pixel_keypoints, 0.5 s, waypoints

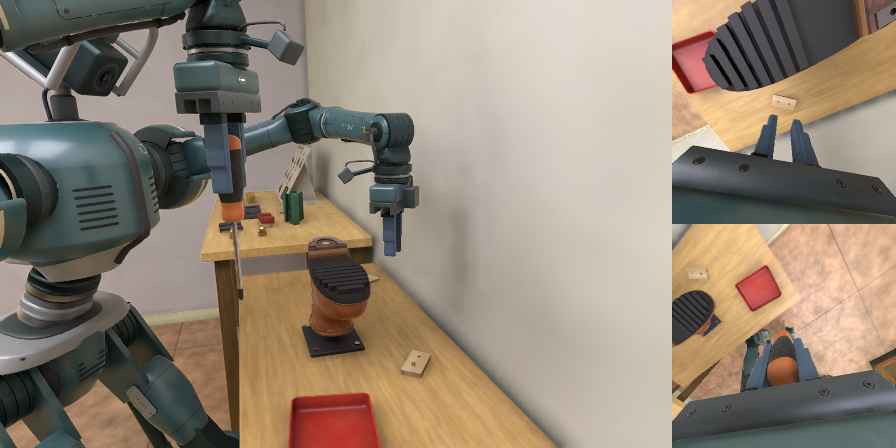R -120 -50 495, 3 97 24, -20 24 -95, 27. L 104 42 804, 4 97 23, 43 -23 87, 20. Base. Camera 469, -3 -97 -23

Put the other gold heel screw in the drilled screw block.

R383266500397431474389435527 L504387569512477563499482571 B500500500
